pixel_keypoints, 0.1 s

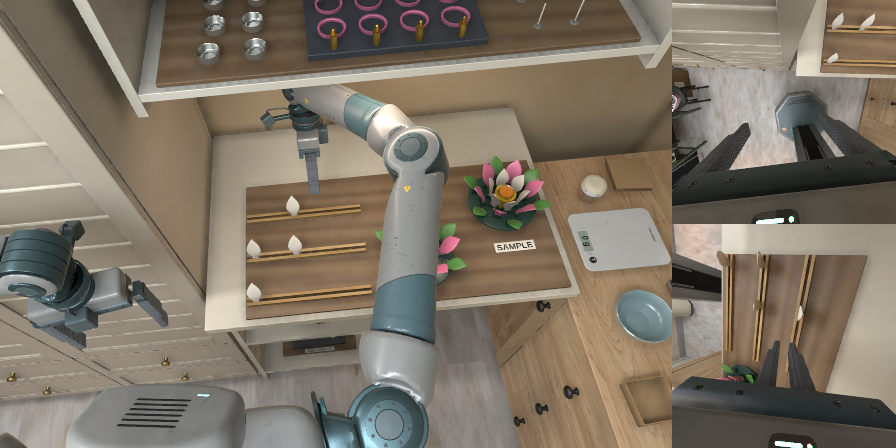R -53 -92 1207, 8 78 62, -7 -62 78, 16. L -364 178 838, 4 50 86, 96 -24 10, 128. Base. Camera 1120, -4 -50 -86

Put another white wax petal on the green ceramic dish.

R447375516455445515454433515 L253616500329638500242672500 B500500500
